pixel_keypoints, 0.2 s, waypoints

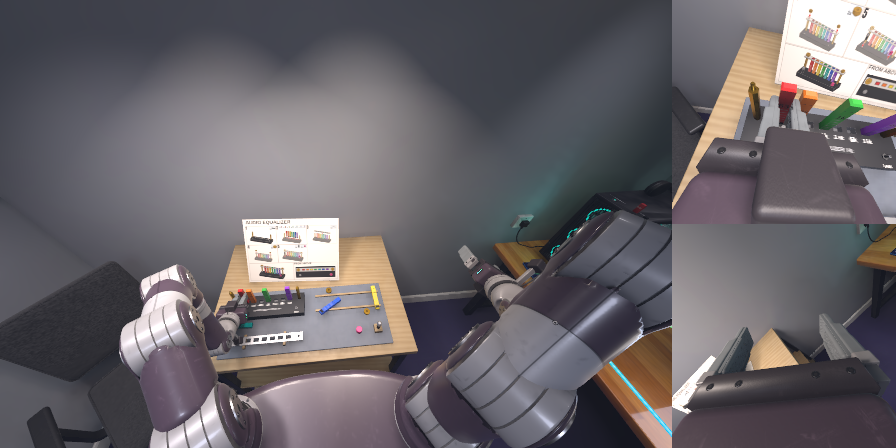R 410 106 643, 20 -33 92, 84 55 1, 94. L -372 291 886, -8 -31 95, 100 -5 7, 17. Base. Camera 931, 0 -72 -70

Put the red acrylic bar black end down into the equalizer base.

R660590501 L396640506409609505404610506 B500500500
